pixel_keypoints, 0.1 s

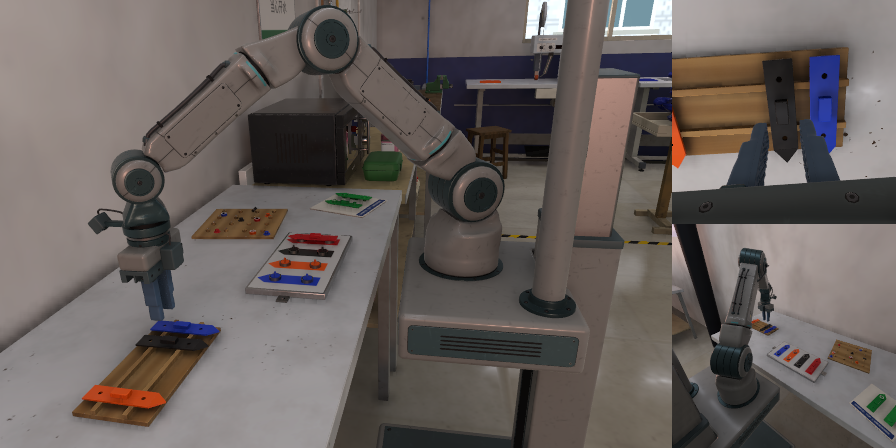R -286 137 824, 4 93 36, 18 -36 91, 26. Base. Camera 499, -3 -93 -36

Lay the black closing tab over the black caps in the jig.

R315530504321641503334619503 B500500500
